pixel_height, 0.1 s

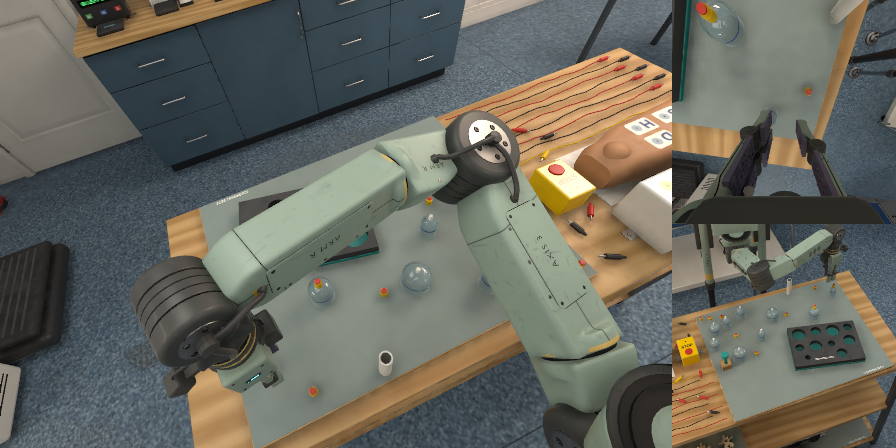R -157 495 95, 0 100 1, 54 1 -84, 31. Base. Camera 624, -9 82 57, 99 11 0

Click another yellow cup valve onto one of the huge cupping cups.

R292377108500500500500 B500500500
